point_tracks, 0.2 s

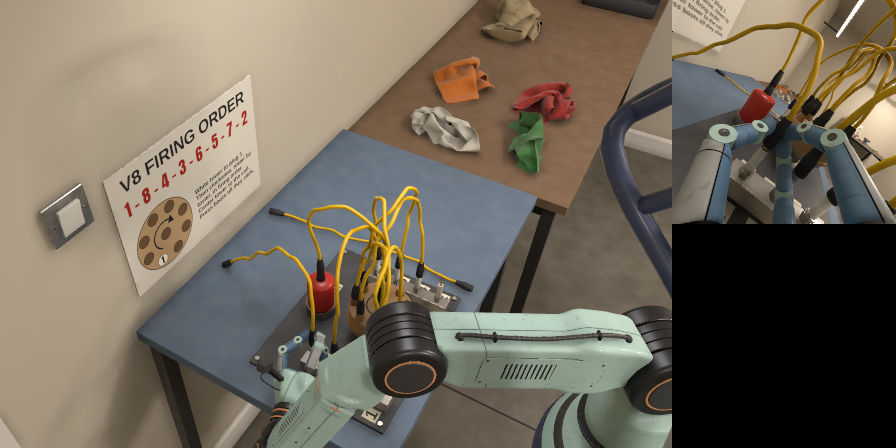R -39 216 1186, 27 -73 63, 95 11 -28, 8, tips 0 -18 145, 5 6 142, -9 5 142. Base. Camera 1904, 1 -73 -69
0: (295.0, 394.0, 1.110)
1: (307.6, 335.8, 1.190)
2: (321.6, 338.2, 1.182)
3: (0.000, -0.018, 0.145)
4: (0.005, 0.006, 0.142)
5: (-0.009, 0.005, 0.142)
base: (0.000, 0.000, 0.000)

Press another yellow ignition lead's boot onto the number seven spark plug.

0: (295.2, 397.2, 1.118)
1: (307.9, 339.3, 1.197)
2: (321.4, 341.6, 1.189)
3: (0.000, 0.010, 0.127)
4: (0.002, -0.013, 0.135)
5: (-0.006, -0.010, 0.136)
